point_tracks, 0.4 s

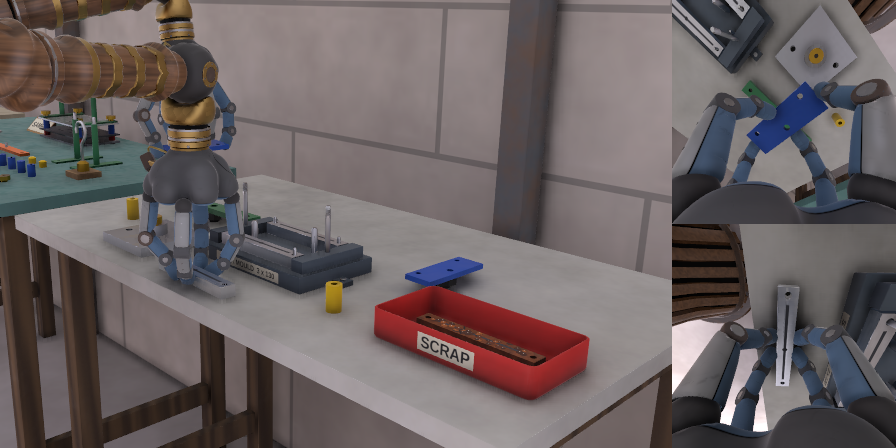R -208 66 1137, -2 96 26, 100 2 0, 28, tips 0 -24 178, 24 5 177, 4 23 177, -22 -4 176. L -256 -141 1378, 11 98 14, -71 17 -68, 118, tips 0 68 179, 29 0 171, 0 -70 179, -29 -1 171. Camera 392, 2 -96 -27
0: (190.0, 188.1, 1.105)
1: (176.2, 268.0, 1.137)
2: (208.8, 268.6, 1.137)
3: (0.000, -0.024, 0.178)
4: (0.024, 0.005, 0.177)
5: (0.004, 0.023, 0.177)
6: (-0.022, -0.004, 0.176)
10: (181.4, 74.7, 1.362)
11: (156.4, 147.4, 1.332)
12: (222.1, 139.4, 1.425)
13: (0.000, 0.068, 0.179)
14: (0.029, 0.000, 0.171)
15: (0.000, -0.070, 0.179)
16: (-0.029, -0.001, 0.171)

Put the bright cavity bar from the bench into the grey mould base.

0: (189.8, 167.6, 1.098)
1: (181.8, 248.7, 1.130)
2: (203.0, 249.1, 1.130)
3: (0.000, -0.005, 0.167)
4: (-0.002, -0.006, 0.162)
5: (-0.003, 0.000, 0.163)
6: (-0.001, 0.005, 0.164)
10: (181.2, 74.0, 1.361)
11: (159.9, 146.2, 1.336)
12: (218.7, 139.0, 1.420)
13: (0.000, 0.041, 0.173)
14: (0.027, -0.001, 0.171)
15: (-0.001, -0.032, 0.170)
16: (-0.026, -0.002, 0.170)
